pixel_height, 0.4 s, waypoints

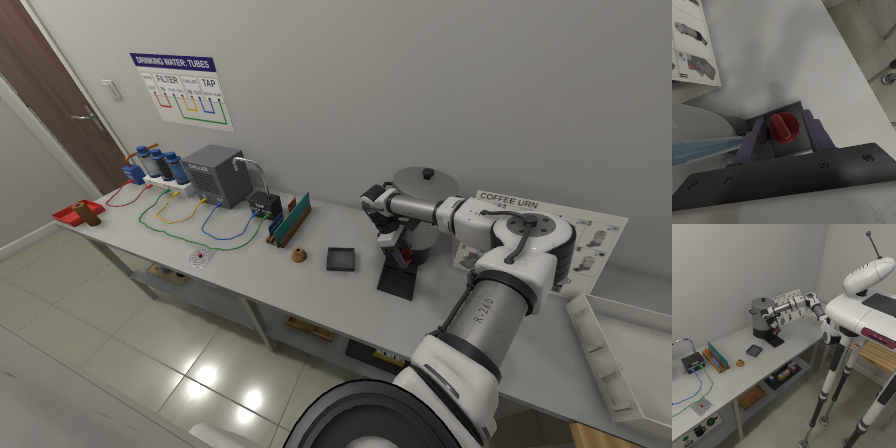R 221 558 451, 50 82 -28, -49 1 -87, 50. Base. Camera 715, 0 68 74, 100 0 0

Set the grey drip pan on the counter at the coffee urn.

R398246199501502500501 B500500500
